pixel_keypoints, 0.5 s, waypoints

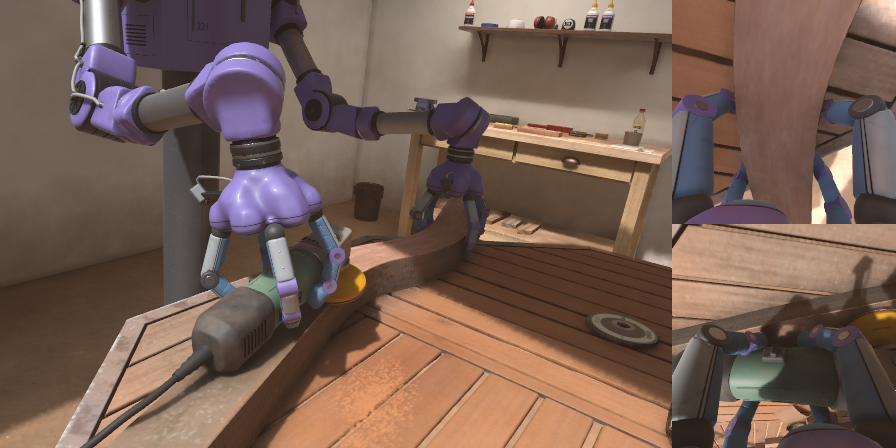R -69 101 647, 13 95 27, 96 -19 21, 67, tips 0 -45 177, 42 -3 177, -3 41 176, -43 4 176. L 257 30 1174, -10 95 30, -93 2 -36, 116, tips 0 63 178, 74 -2 179, 4 -73 179, -60 5 178. Camera 398, 9 -95 -30

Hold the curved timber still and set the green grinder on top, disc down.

R431483499410628499482603502t500494500i505500500m500505500r495500500 L617444501586518503630517499t501480495i467520493m478529494r525478492
